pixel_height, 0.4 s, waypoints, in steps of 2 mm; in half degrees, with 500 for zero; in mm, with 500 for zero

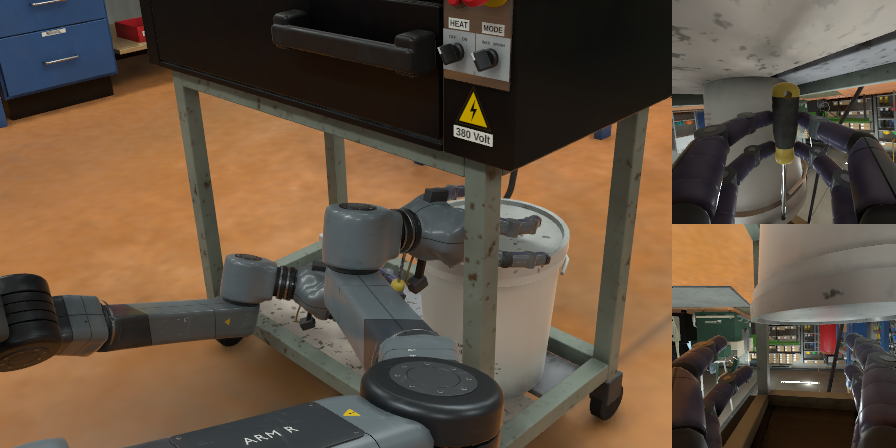R 209 507 1012, 80 26 54, -56 0 83, 150, tips 23 -81 176, 22 88 176, -22 92 174, -22 -53 176. L 57 728 1178, 97 26 4, -1 -12 99, 26, tips 22 24 175, 22 -22 175, -22 -18 175, -22 20 174. Camera 931, -3 44 90, 100 6 0

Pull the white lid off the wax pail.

R533218212498503503500t500500500i500500500m500499501r500508500 L391298101499500500486t500477491i500535483m500535482r500467484
